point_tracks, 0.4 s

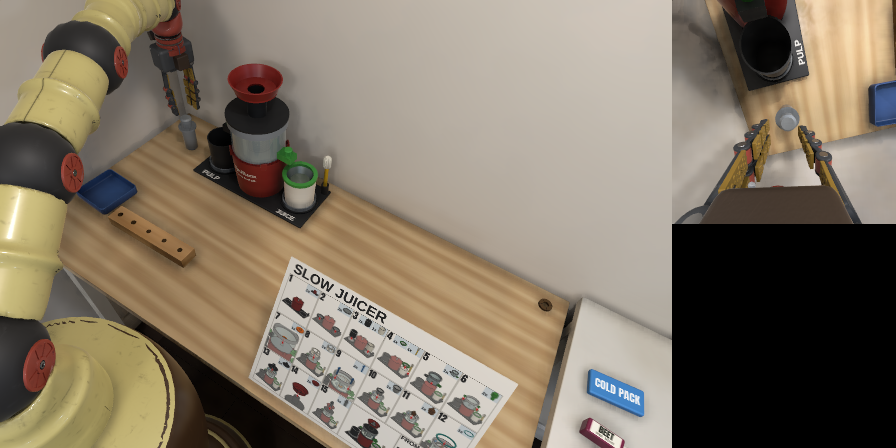R -424 -334 1191, -9 63 77, -67 54 -51, 46. Base. Camera 904, 9 -62 -78
0: (173.9, 63.4, 1.098)
1: (192.6, 98.3, 1.208)
2: (172.4, 107.6, 1.175)
base: (0.000, 0.000, 0.000)

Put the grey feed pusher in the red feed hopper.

0: (176.5, 77.9, 1.119)
1: (194.6, 110.9, 1.229)
2: (174.9, 120.4, 1.195)
